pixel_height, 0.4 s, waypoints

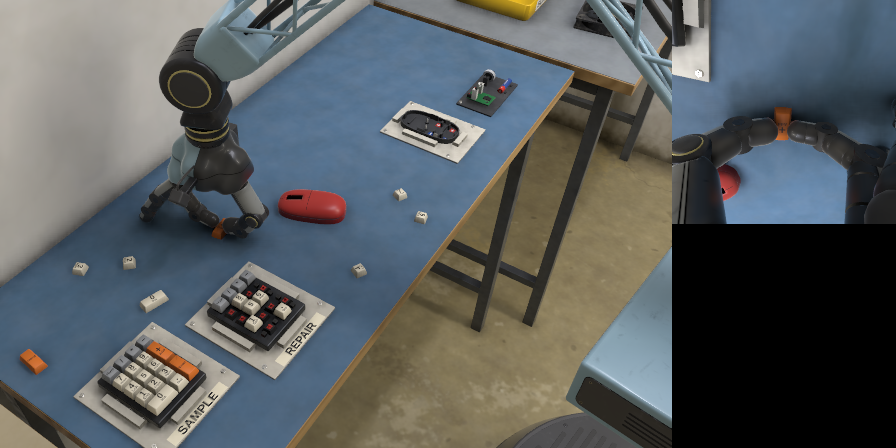R -171 771 758, -1 100 0, -92 -1 40, 8, tips 0 -18 158, 30 113 165, 0 13 160, -30 113 166. Base. Camera 780, 1 71 70, 100 -1 0

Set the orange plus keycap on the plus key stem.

R222221032500483500492t500502499i500489507m500494497r500489506 B500500500
